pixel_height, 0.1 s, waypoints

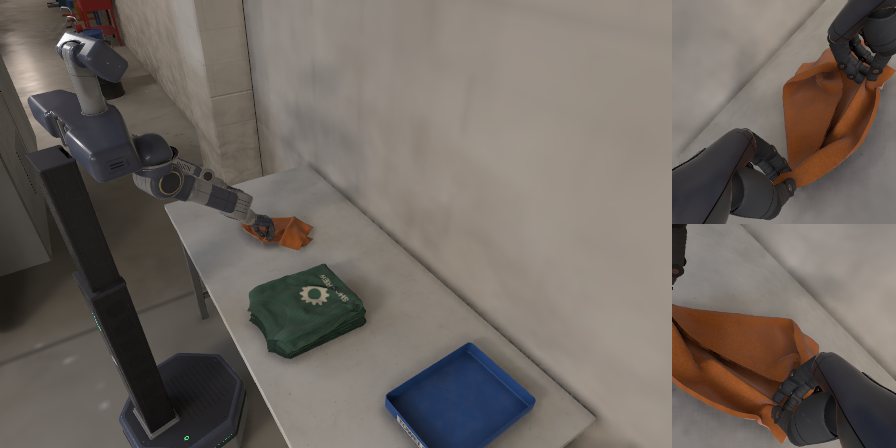R -318 1189 1553, 3 100 2, 74 -4 67, 0, tips 17 44 122, 22 60 126, 4 58 126, -12 53 122, -28 54 109. L -447 1171 1709, 4 100 1, -97 4 -26, 0, tips 19 -47 121, 19 -62 126, 4 -56 125, -13 -52 121, -27 -54 109. Base. Camera 1231, 0 59 81, 100 1 0

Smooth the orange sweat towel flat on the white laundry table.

R263234052499502500501t502528485i498477491m501489495r500498499l500499500 L239211060500499500500t500477487i500523491m500507497r500500500l500500500 B499500500
